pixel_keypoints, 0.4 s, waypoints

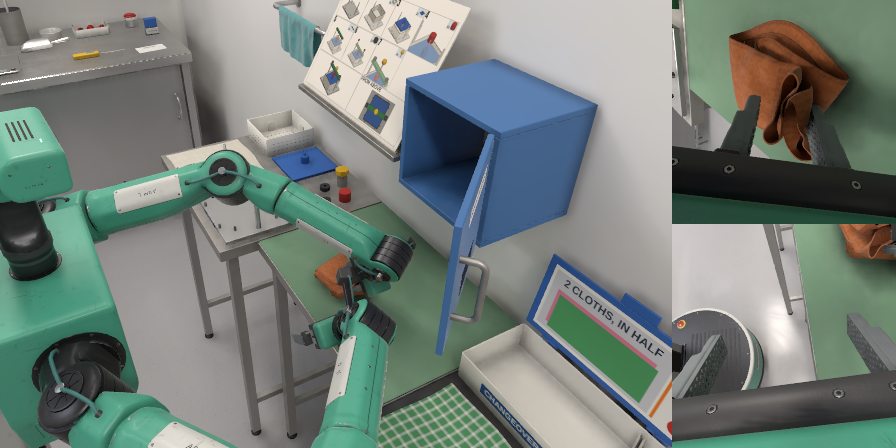R -23 204 1124, -37 16 92, 87 -29 40, 110. L 39 123 1298, -33 26 91, 38 92 -13, 42. Base. Camera 1760, 0 -81 -58

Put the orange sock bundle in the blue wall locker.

R513645508461663507516628507 L525533476516583473501536481 B500500500
